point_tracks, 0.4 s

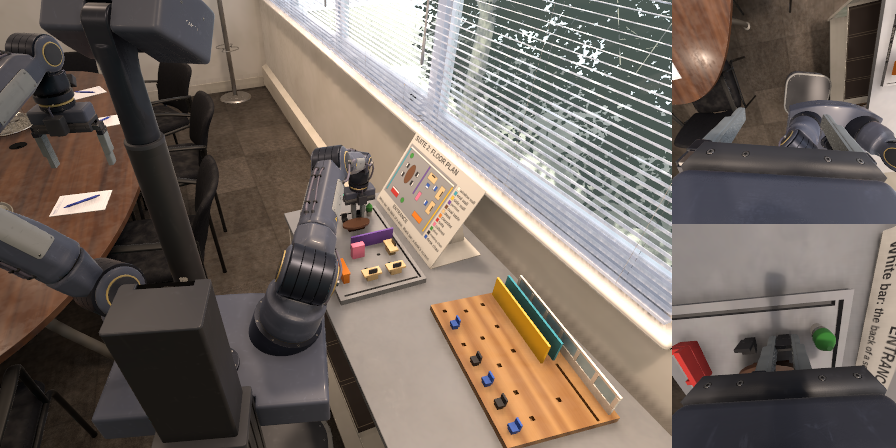R 80 -30 1524, 2 78 62, 95 -21 24, 19. L -551 -139 913, 2 79 62, 100 -6 5, 110. Base. Camera 958, -2 -79 -62
0: (357.4, 186.9, 1.450)
1: (351.8, 215.8, 1.520)
2: (362.1, 213.5, 1.529)
10: (58.1, 106.0, 0.839)
11: (112.1, 157.4, 0.917)
12: (50.6, 160.6, 0.910)
base: (0.000, 0.000, 0.000)

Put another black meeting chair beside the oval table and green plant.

0: (357.5, 187.0, 1.450)
1: (350.0, 216.2, 1.518)
2: (363.9, 213.1, 1.531)
10: (58.1, 106.0, 0.839)
11: (112.1, 157.4, 0.916)
12: (50.6, 160.6, 0.910)
